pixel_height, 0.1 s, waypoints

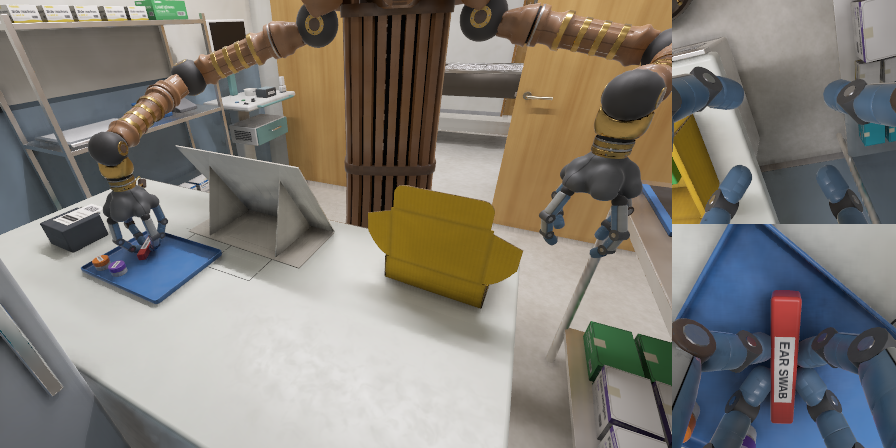R -561 526 794, 0 100 0, 82 0 -57, 23, tips 0 -23 177, 20 4 176, 4 19 176, -21 -4 176. L 498 409 601, 0 100 0, 99 0 10, 89, tips 0 54 179, 55 0 179, 0 -54 179, -55 0 179. Base. Camera 549, -2 52 86, 100 4 0

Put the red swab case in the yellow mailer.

R143236049500500500484t500510495i488485493m490489494r514512493 L577234139500500500501t500500500i500500500m500500500r500500500 B500500500
